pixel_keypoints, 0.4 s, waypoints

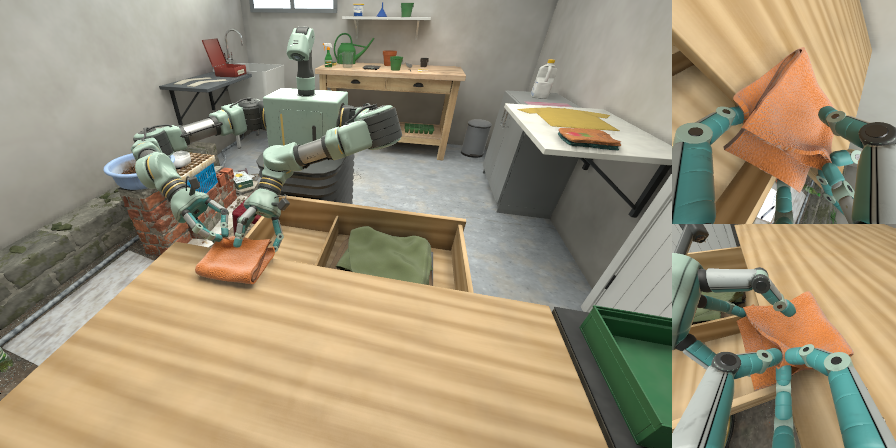R -287 32 764, 71 71 -6, -69 67 -25, 5, tips 0 -11 142, 10 5 142, -8 4 142. L -219 57 773, -28 94 -21, -23 -27 -93, 87, tips 0 52 147, 44 -26 147, -44 -26 147. Base. Camera 1358, 1 -82 -57

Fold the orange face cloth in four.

R352470507387517506382523508t500508497i487494494m513493493 L428467500401524495424538504t500500500m500500500
